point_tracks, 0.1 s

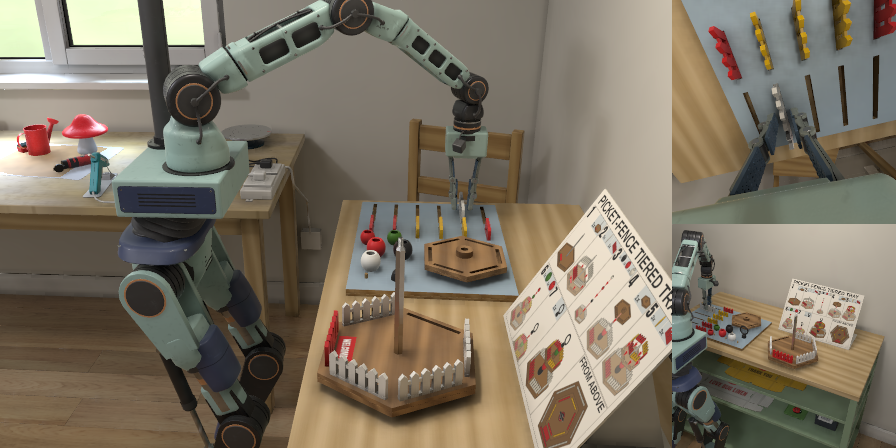R 310 -58 1691, 2 91 42, -99 -3 11, 24. Base. Camera 701, -2 -91 -41
0: (464.2, 153.1, 1.641)
1: (470.4, 199.7, 1.689)
2: (452.1, 199.3, 1.694)
base: (0.000, 0.000, 0.000)

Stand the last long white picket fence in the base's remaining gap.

0: (464.2, 154.3, 1.642)
1: (470.3, 200.9, 1.690)
2: (452.1, 200.4, 1.695)
base: (0.000, 0.000, -0.001)
